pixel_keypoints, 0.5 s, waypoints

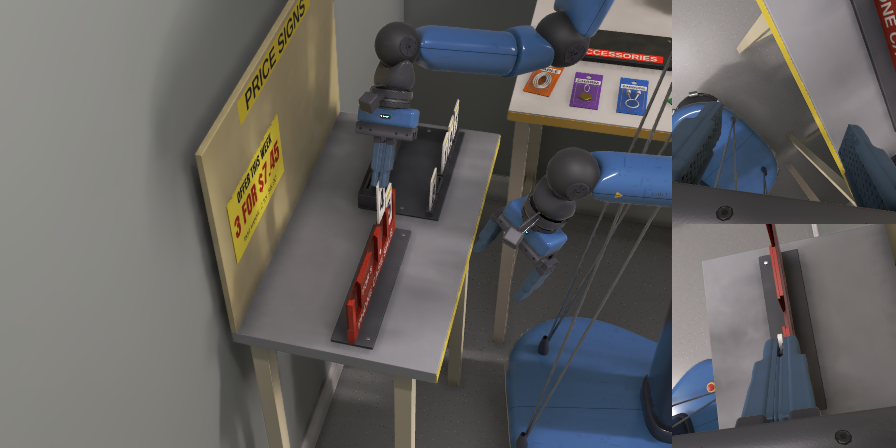R 74 -75 1568, -12 97 20, -96 -17 24, 2. L 269 71 1502, -33 64 69, -56 -72 41, 94. Base. Camera 1246, -5 -71 -70

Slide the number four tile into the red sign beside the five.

R552334505547441506538437505 L700492500 B500500500
